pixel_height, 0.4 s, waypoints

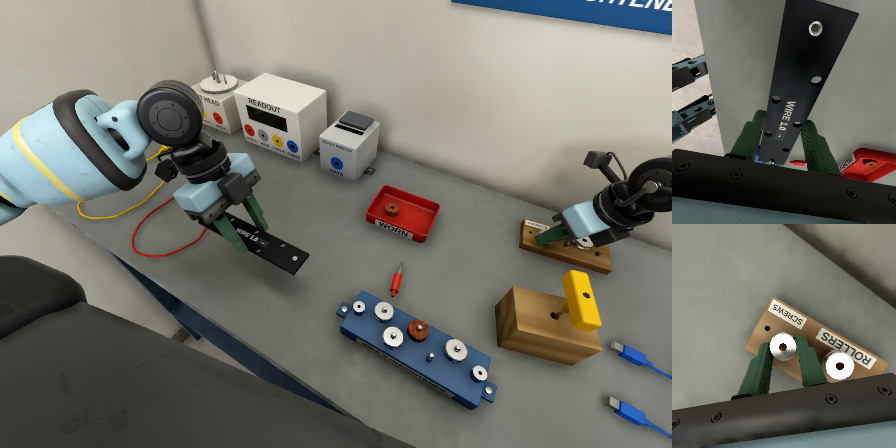R 408 453 354, -11 94 31, 95 1 31, 28. L -142 394 313, 29 94 -18, 51 1 86, 43. Base. Camera 484, 0 76 65, 100 0 0

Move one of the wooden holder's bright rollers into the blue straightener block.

R556229060500503500490 L249233090500500500488 B500500500
